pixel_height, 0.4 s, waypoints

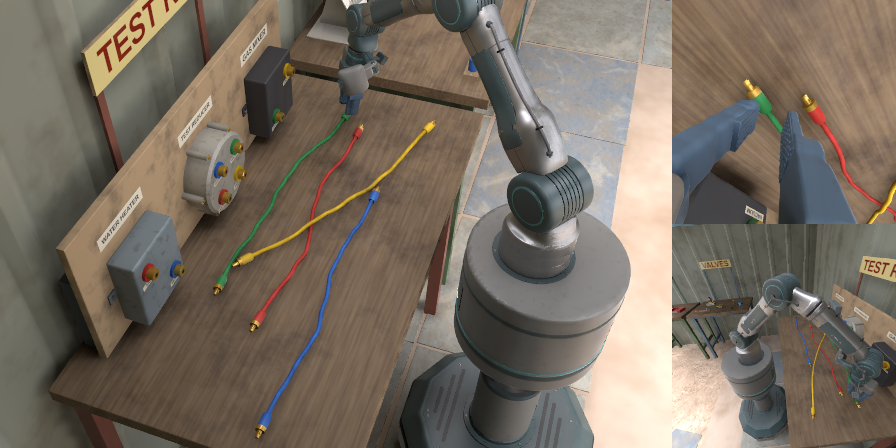R 34 1204 1535, -13 99 -9, 30 -5 -95, 29. Base. Camera 1259, 0 73 69, 100 0 0

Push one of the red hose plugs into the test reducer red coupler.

R351109059496563502500
